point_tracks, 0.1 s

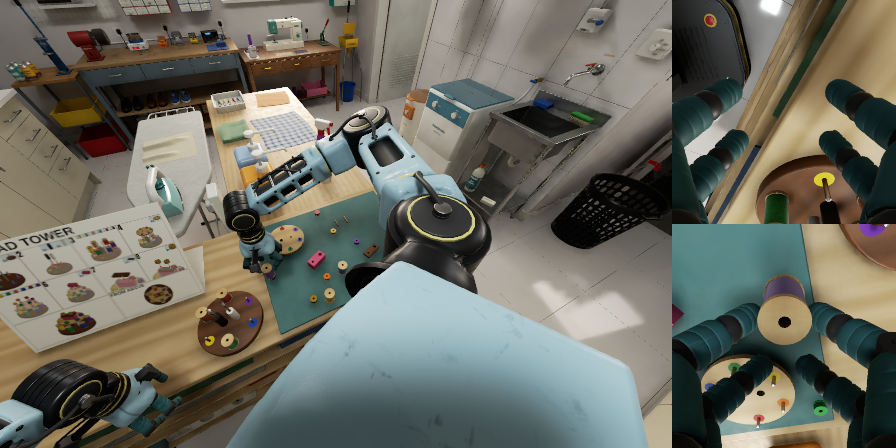R -200 111 646, 0 63 78, -98 16 -13, 24, tips 19 -20 131, 19 20 131, -19 15 130, -19 -16 130. L -375 371 478, 0 64 77, -78 -48 40, 48, tips 19 32 131, 19 -32 131, -19 -32 131, -19 32 131. Base. Head -60 50. Camera 682, 0 -63 -77
0: (253.8, 237.6, 0.552)
1: (273.4, 260.2, 0.648)
2: (257.9, 263.0, 0.643)
3: (0.019, -0.020, 0.131)
4: (0.019, 0.020, 0.131)
5: (-0.019, 0.015, 0.130)
6: (-0.019, -0.016, 0.130)
10: (117.1, 394.1, 0.385)
11: (152.1, 384.6, 0.492)
12: (167.0, 409.8, 0.464)
13: (0.019, 0.032, 0.131)
14: (0.019, -0.032, 0.131)
15: (-0.019, -0.032, 0.131)
16: (-0.019, 0.032, 0.131)
base: (0.000, 0.000, 0.000)
head: (-1.041, 0.881)

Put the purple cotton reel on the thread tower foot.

0: (229.1, 253.4, 0.524)
1: (250.2, 275.5, 0.619)
2: (239.5, 277.2, 0.615)
3: (0.019, -0.015, 0.130)
4: (0.019, 0.013, 0.129)
6: (-0.019, -0.015, 0.130)
10: (116.8, 394.4, 0.385)
11: (152.0, 384.7, 0.491)
12: (166.9, 409.9, 0.464)
head: (-1.040, 0.881)
